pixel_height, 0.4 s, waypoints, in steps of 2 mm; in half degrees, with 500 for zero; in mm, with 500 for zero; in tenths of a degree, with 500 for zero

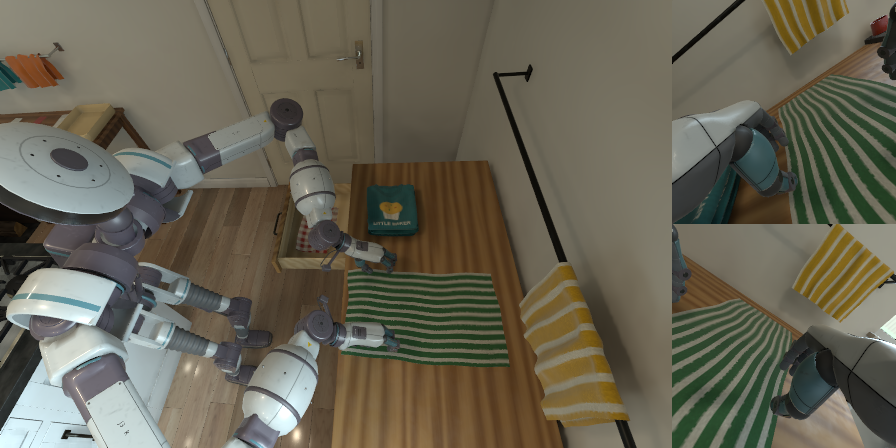R 9 1036 287, 26 97 -1, 96 -26 -8, 49, tips 21 23 154, 30 93 155, 6 93 155. L 30 1033 541, 27 96 -2, -96 27 7, 49, tips 21 -23 153, 30 -93 155, 6 -93 155. Base. Camera 1886, -10 81 58, 99 12 0

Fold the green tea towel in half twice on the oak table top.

R339343407498500481496t500503499i500499500m500499500 L346270407499500483501t500500500m500500500 B500500500
